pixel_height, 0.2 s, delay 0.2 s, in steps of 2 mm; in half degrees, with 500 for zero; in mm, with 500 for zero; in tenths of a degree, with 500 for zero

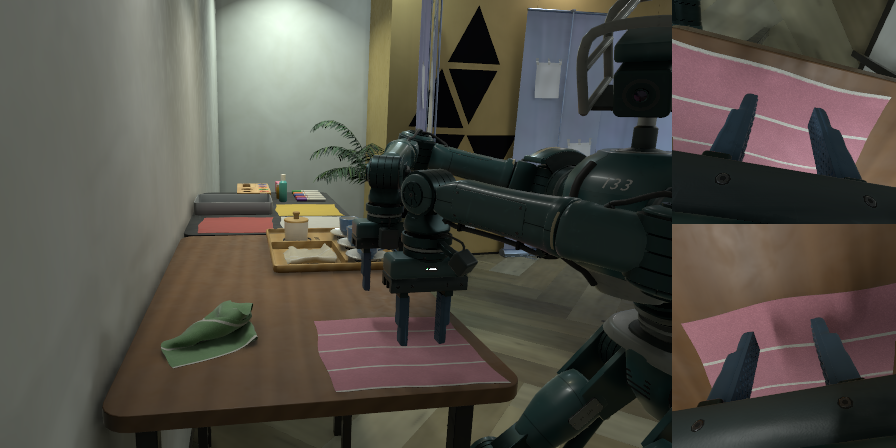R 93 310 932, 0 100 0, 98 0 18, 47. L 131 310 699, 1 100 1, -98 1 -18, 46. Base. Camera 1185, 0 21 98, 100 -2 0

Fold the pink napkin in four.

R381290430500500500500 L419344430499500499500
